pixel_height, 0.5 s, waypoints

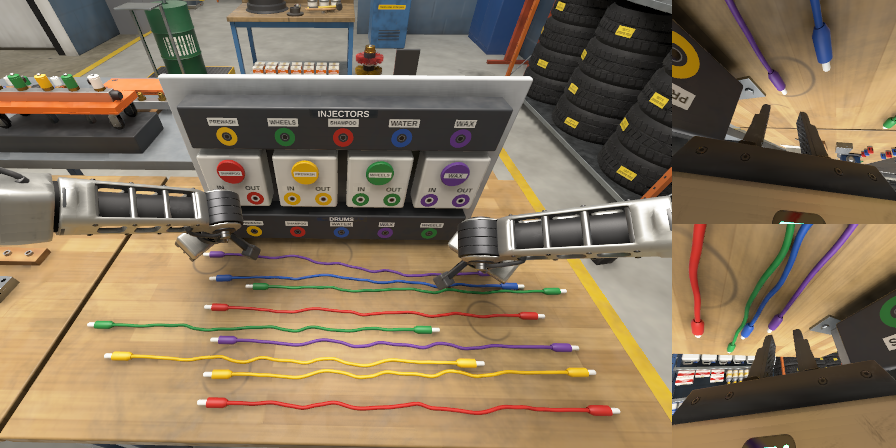R 309 503 377, 45 79 41, -67 0 74, 26. L -290 495 419, -51 79 35, -56 0 -83, 38. Base. Head 0 46. Camera 556, 0 72 70, 100 0 0

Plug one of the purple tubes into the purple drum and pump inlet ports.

R490258057501566499500 L201243060 B500500500
